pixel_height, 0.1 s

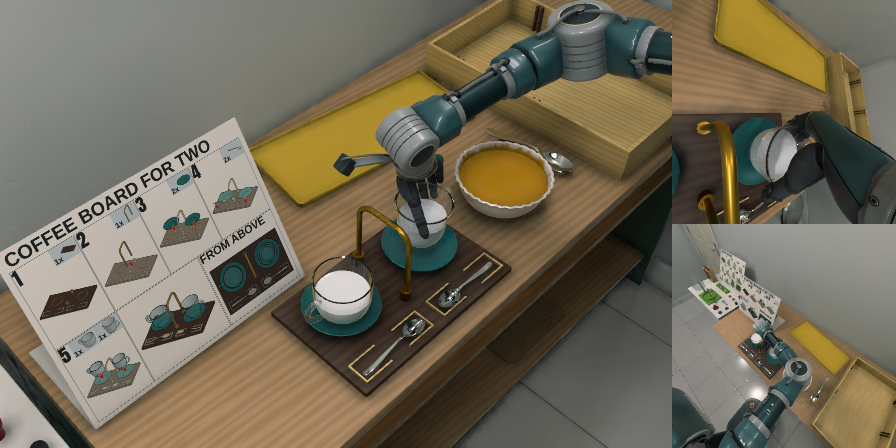R 136 985 966, 27 94 -22, 0 22 97, 93, tips 15 -10 124, 21 99 125, 4 99 126, -13 96 121, -28 105 102. Base. Camera 1090, 0 72 69, 100 1 0

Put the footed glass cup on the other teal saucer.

R420212102500500500485t499517503i499488502m500493500r500500500l500500500 B500500500
